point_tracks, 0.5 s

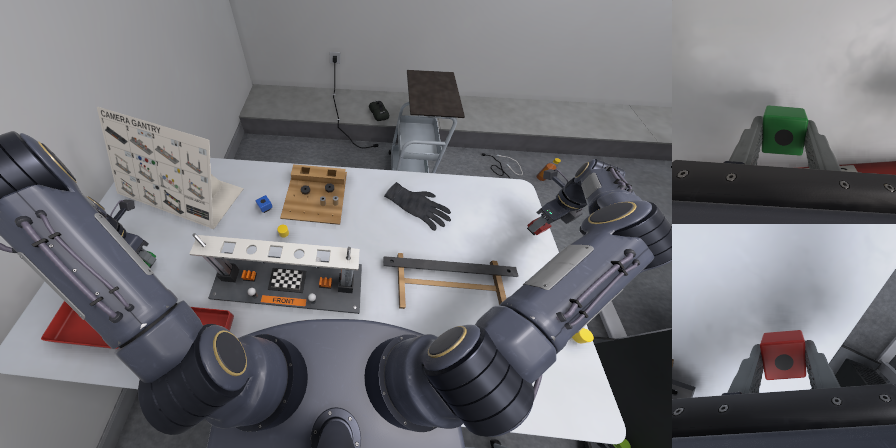R 642 2 845, 0 53 85, 90 -37 23, 41. L -558 97 776, 0 52 85, 96 23 -14, 41. Base. Head 0 58. Camera 786, 0 -53 -85
0: (566.7, 200.9, 0.744)
1: (531.7, 227.3, 0.839)
2: (545.9, 220.1, 0.852)
10: (112.5, 236.7, 0.673)
11: (151.0, 259.3, 0.771)
12: (132.7, 254.1, 0.780)
base: (0.000, 0.000, 0.000)
head: (0.002, 1.011)

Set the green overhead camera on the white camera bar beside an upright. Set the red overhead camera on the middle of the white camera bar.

0: (574.0, 195.0, 0.722)
1: (538.8, 222.0, 0.818)
2: (550.2, 216.3, 0.829)
10: (110.9, 216.9, 0.586)
11: (152.6, 244.9, 0.684)
12: (136.1, 240.8, 0.691)
base: (0.000, 0.000, 0.001)
head: (0.002, 1.009)
